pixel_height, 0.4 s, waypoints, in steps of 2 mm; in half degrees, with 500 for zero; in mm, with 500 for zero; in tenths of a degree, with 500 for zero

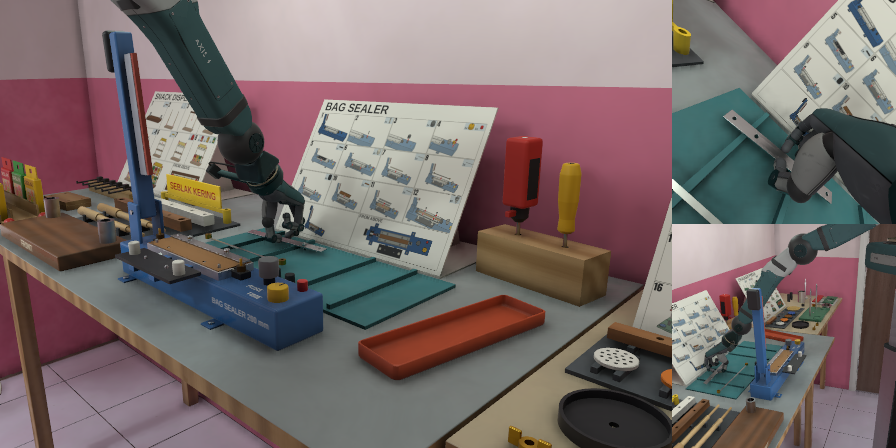R -101 326 1063, -3 100 2, 65 0 76, 5, tips 18 32 107, 18 59 108, 7 45 64. Base. Camera 1138, 0 26 96, 100 1 0

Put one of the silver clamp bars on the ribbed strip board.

R284242406500500500509t500495500i500506500m500499505 B500500500
